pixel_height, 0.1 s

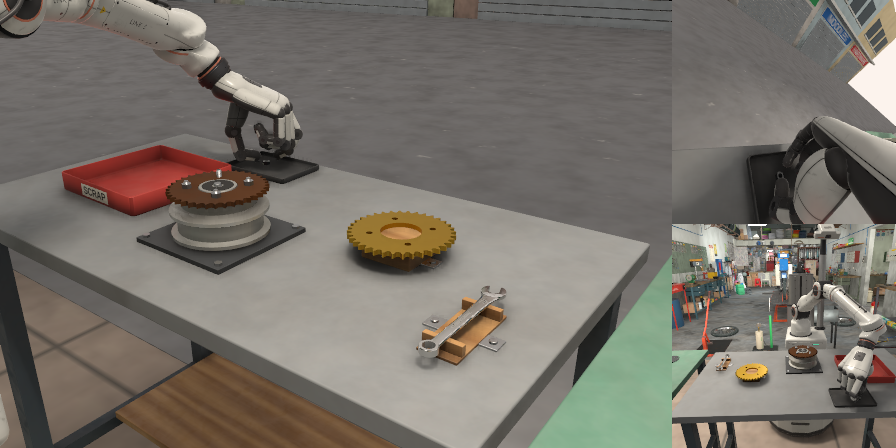R -141 399 1261, 5 100 1, 98 -5 17, 10, tips 24 44 154, 25 89 157, 9 62 105, -14 57 94, -30 56 84. Base. Camera 409, -1 39 92, 100 1 0

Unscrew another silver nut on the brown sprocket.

R265149037500500500499t500500500i500500500m500500500r500500500l500500500 B500500500
